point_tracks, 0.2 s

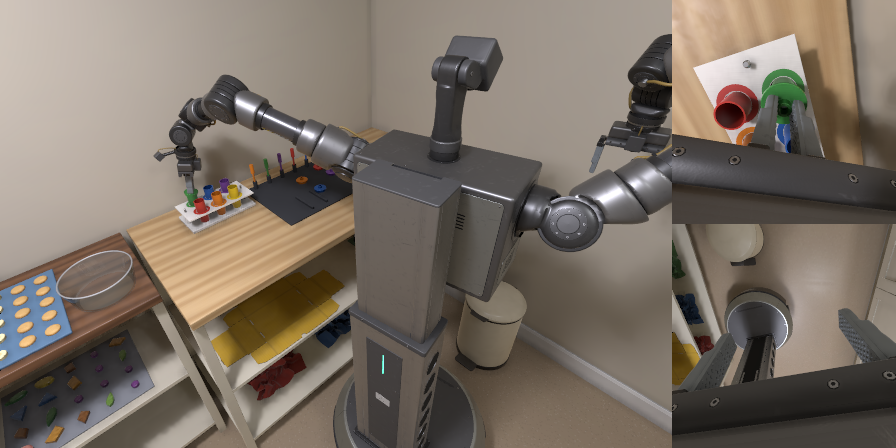R 717 -127 911, 7 81 59, 77 33 -54, 110. L -523 -128 1304, -10 82 56, -20 -57 80, 15. Base. Camera 754, -7 -81 -59
0: (640.8, 126.4, 0.841)
1: (590.4, 166.0, 0.946)
2: (652.5, 179.2, 0.876)
10: (185.3, 156.6, 1.237)
11: (190.2, 185.1, 1.318)
12: (189.1, 189.8, 1.290)
base: (0.000, 0.000, 0.000)

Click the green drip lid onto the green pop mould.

0: (640.7, 126.4, 0.841)
1: (590.3, 166.0, 0.946)
2: (652.4, 179.2, 0.876)
10: (182.1, 157.4, 1.237)
11: (189.6, 186.2, 1.317)
12: (188.6, 190.2, 1.294)
